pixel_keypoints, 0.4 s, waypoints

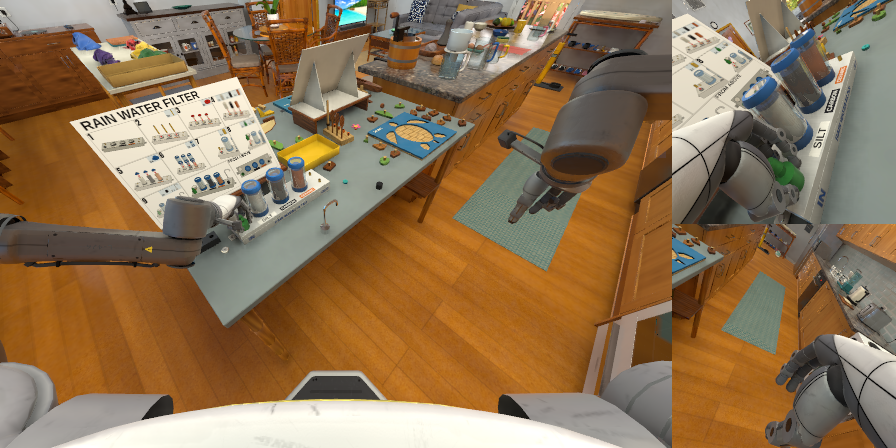R 401 -28 481, 0 64 77, 87 -38 32, 46, tips 14 20 134, 26 82 136, 7 82 135, -11 43 71. L -289 -1 693, 0 52 85, 0 85 -52, 18, tips 16 -33 133, 34 -63 133, 7 -71 135, -11 -46 61. Base. Head 0 50. Camera 594, 0 -64 -77

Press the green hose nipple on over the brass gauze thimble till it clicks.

R728408504674489500694470505t500500500i500500500m500501499r500500499 L393469522408508523409498513t507450470i488521490m498526486r500500500 B500500500
